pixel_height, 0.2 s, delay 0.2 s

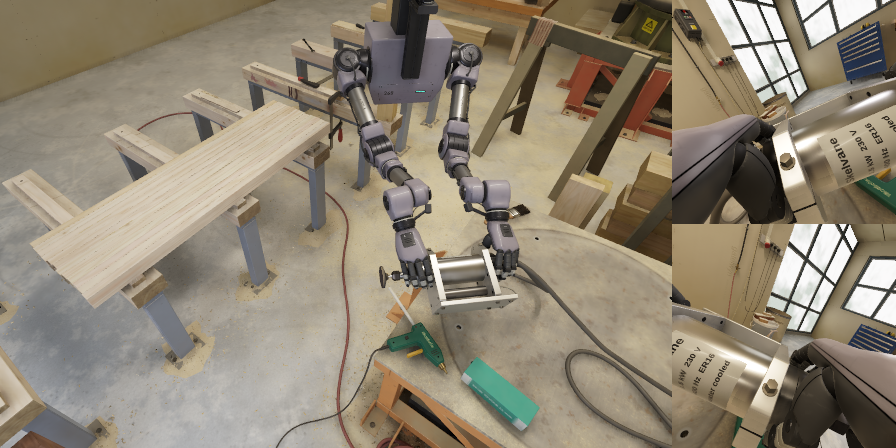R 249 880 637, 28 93 -25, 5 -28 -96, 71, tips 11 5 124, 24 91 126, 5 91 126, -15 89 122, -36 85 110. L 441 881 657, -16 93 -34, -20 31 93, 67, tips 10 -7 124, 24 -91 125, 5 -89 127, -14 -80 122, -36 -86 110. Base. Camera 1153, 0 73 69, 100 0 0

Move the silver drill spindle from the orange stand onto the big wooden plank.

R429270295496495498485t508546490i499483500m500484497r500494500l500501499 L485265294496505501485t509451487i498523498m500520496r500500500l500499500 B495495365
